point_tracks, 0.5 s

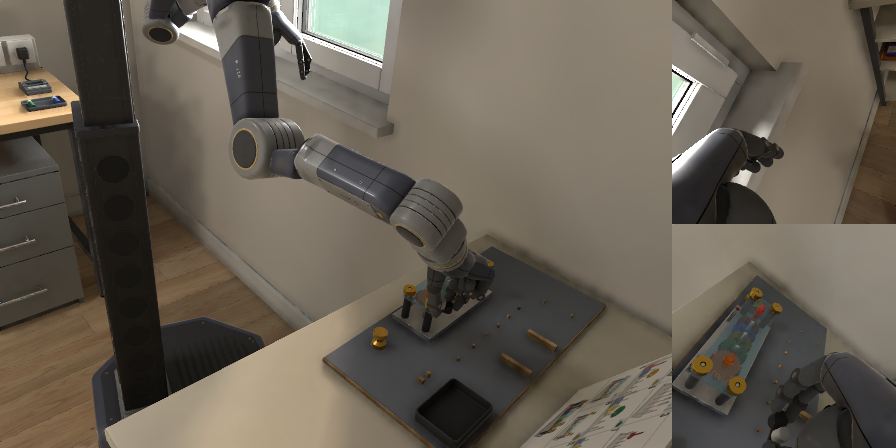R 168 123 857, -8 85 53, 75 -30 59, 23, tips 15 27 124, 24 65 126, 6 65 125, -10 43 56, -22 42 51. L -139 -389 1404, -25 83 50, -97 -18 -19, 96, tips 15 12 123, 21 -106 124, 4 -106 125, -13 -107 122, -28 -104 102. Base. Camera 671, 8 -85 -53
0: (459.6, 238.0, 0.794)
1: (435.4, 308.6, 0.844)
2: (453.2, 297.8, 0.870)
3: (0.015, 0.027, 0.124)
4: (0.024, 0.065, 0.126)
5: (0.006, 0.065, 0.125)
6: (-0.010, 0.043, 0.056)
7: (-0.022, 0.042, 0.051)
10: (289.7, 20.0, 1.344)
11: (256.8, 63.0, 1.393)
12: (302.2, 73.5, 1.415)
13: (0.015, 0.012, 0.123)
14: (0.021, -0.106, 0.124)
15: (0.004, -0.106, 0.125)
16: (-0.013, -0.107, 0.122)
17: (-0.028, -0.104, 0.102)
base: (0.000, 0.000, 0.000)

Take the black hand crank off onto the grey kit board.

0: (442.6, 293.5, 0.793)
1: (422.1, 358.6, 0.848)
2: (434.6, 350.9, 0.864)
3: (0.016, 0.044, 0.119)
4: (0.022, 0.055, 0.123)
5: (0.006, 0.058, 0.122)
7: (-0.021, 0.041, 0.051)
10: (289.7, 20.0, 1.344)
11: (256.7, 63.0, 1.392)
12: (302.2, 73.6, 1.415)
